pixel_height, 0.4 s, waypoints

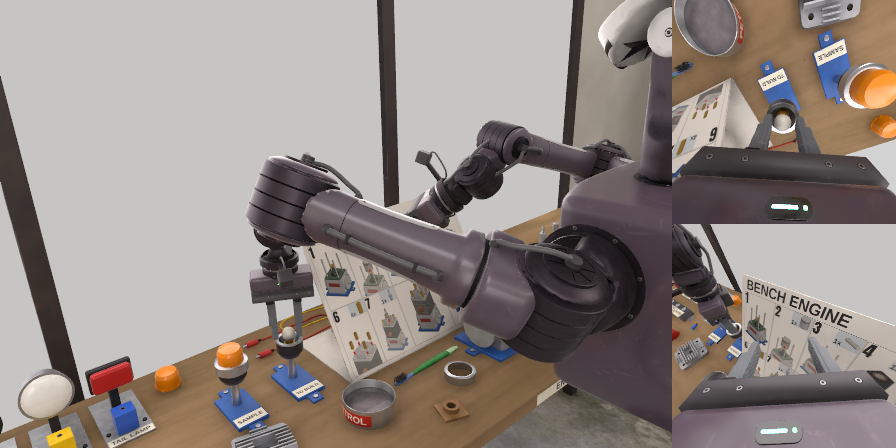R 82 371 992, -78 58 25, 30 0 95, 69. L -124 507 876, 0 100 0, -99 0 -13, 33. Base. Camera 618, -2 33 94, 100 6 0

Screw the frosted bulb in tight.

R388233246501501499500 L286329111500405500500 B500500500
